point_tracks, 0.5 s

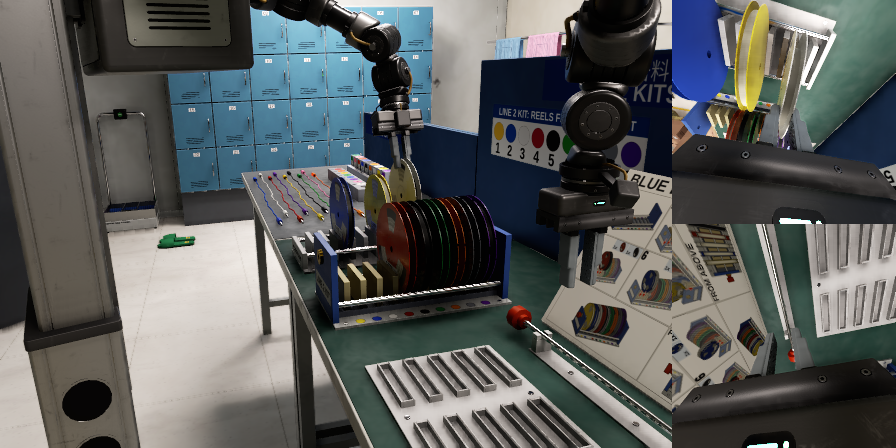R 325 70 699, 3 96 28, -97 10 -23, 22. L 155 -141 1210, 12 99 -5, 97 -11 23, 14. Base. Camera 413, -3 -96 -28
0: (586.0, 187.6, 0.665)
1: (590.4, 273.0, 0.704)
2: (563.3, 276.9, 0.694)
10: (394.9, 111.7, 1.216)
11: (408.3, 161.7, 1.214)
12: (394.5, 162.9, 1.206)
base: (0.000, 0.000, 0.000)

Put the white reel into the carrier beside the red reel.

0: (585.7, 187.4, 0.665)
1: (590.2, 273.0, 0.703)
2: (563.1, 276.9, 0.693)
10: (401.1, 55.4, 1.144)
11: (414.4, 108.5, 1.141)
12: (401.5, 109.2, 1.134)
